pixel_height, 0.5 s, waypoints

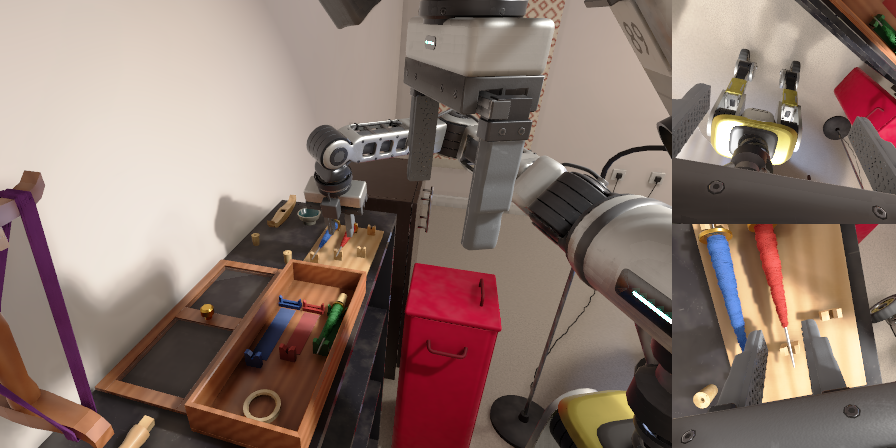R 10 397 728, 11 94 33, 96 -1 -29, 29. L 84 123 283, 0 100 0, -14 0 99, 110. Base. Camera 469, 0 47 88, 100 0 0

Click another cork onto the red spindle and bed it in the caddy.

R342231053 L444192346
